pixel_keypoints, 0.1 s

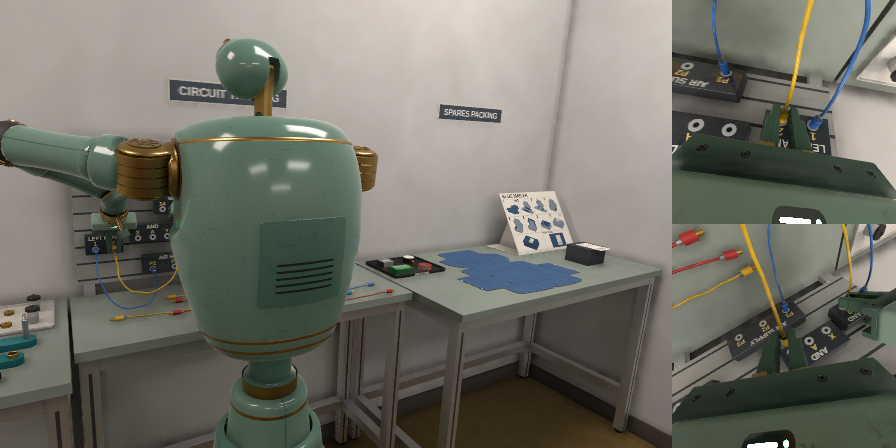R -475 40 1358, -59 69 43, -77 -32 -55, 12. L -643 71 1333, -29 74 61, -88 4 -47, 12. Base. Camera 523, 5 -98 -20

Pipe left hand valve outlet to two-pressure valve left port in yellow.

R358476500343520498336517502 L279488502276534504283534500 B500500500
